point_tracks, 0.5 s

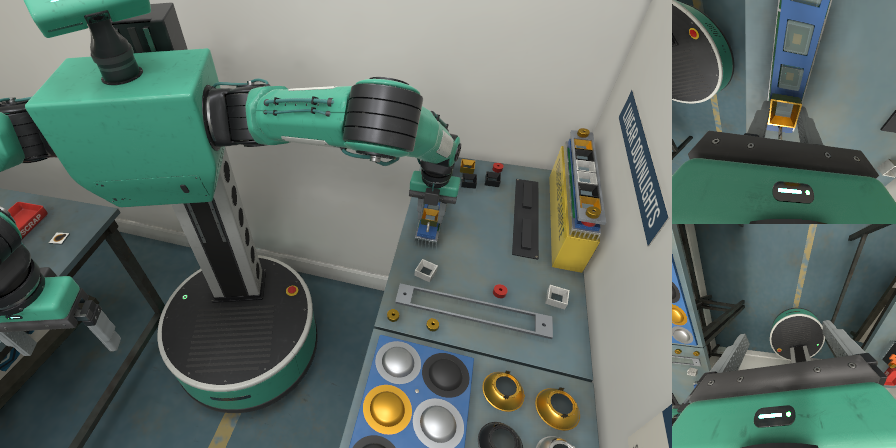R -369 164 592, 6 69 72, -100 6 2, 110. L 239 -21 1087, 6 70 72, 95 19 -26, 39. Base. Camera 1633, -6 -69 -72
0: (16.3, 292.3, 0.505)
1: (114.4, 339.3, 0.591)
2: (21.7, 344.6, 0.593)
10: (434.5, 178.3, 1.001)
11: (441.2, 216.9, 1.079)
12: (417.9, 212.7, 1.094)
base: (0.000, 0.000, 0.000)

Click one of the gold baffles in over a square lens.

0: (15.2, 292.1, 0.506)
1: (113.5, 339.2, 0.591)
2: (20.9, 344.5, 0.594)
10: (433.6, 183.2, 1.012)
11: (438.4, 220.7, 1.092)
12: (419.1, 217.2, 1.104)
